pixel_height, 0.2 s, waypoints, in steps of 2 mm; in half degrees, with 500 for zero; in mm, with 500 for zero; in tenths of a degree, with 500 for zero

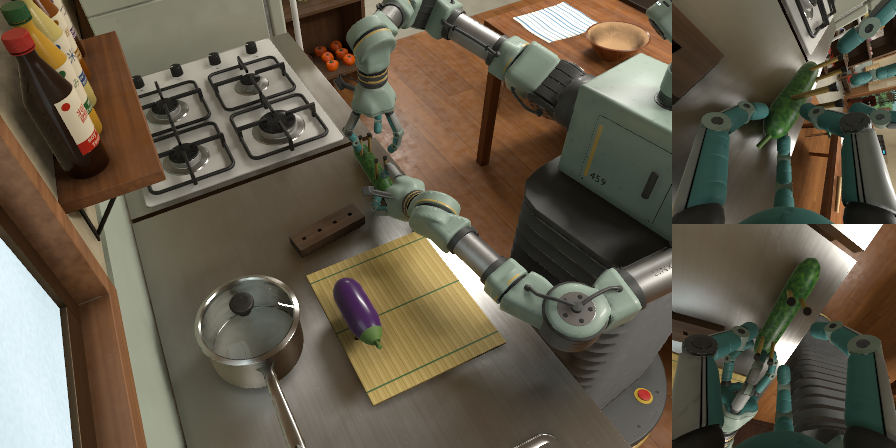R 19 754 940, 0 100 0, 93 0 36, 67, tips 0 -41 147, 36 21 147, -36 20 147. L 40 827 862, -31 47 83, -16 -88 44, 42, tips 0 29 146, 25 -14 146, -25 -15 146. Base. Camera 1770, -7 73 68, 100 9 0

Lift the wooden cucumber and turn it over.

R375155484500501500488t500504500i497498500m503498500 L387187471500500500499t500500500i499500500m500500500 B500500500
